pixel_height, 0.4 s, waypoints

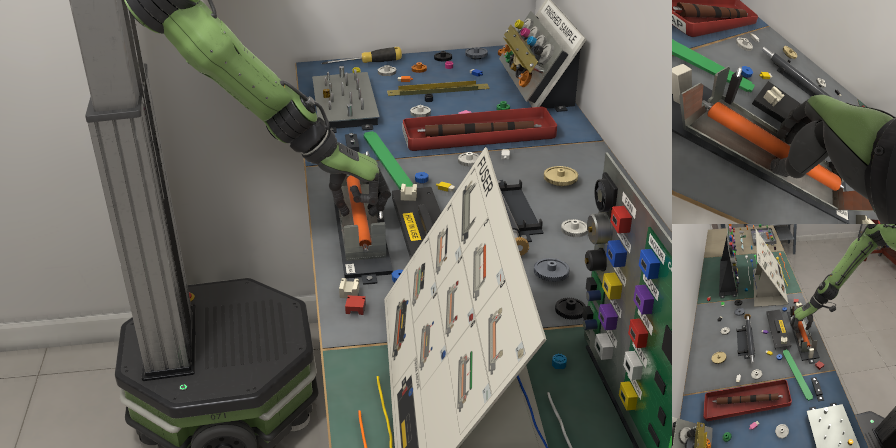R -7 809 1337, 0 100 0, 100 0 7, 33, tips 15 23 124, 24 71 125, 7 71 125, -10 40 66. Base. Camera 843, -3 53 85, 100 6 0

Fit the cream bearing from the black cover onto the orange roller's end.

R357192064500500500501t500500500i500499500m500499500r500500500 B500500500
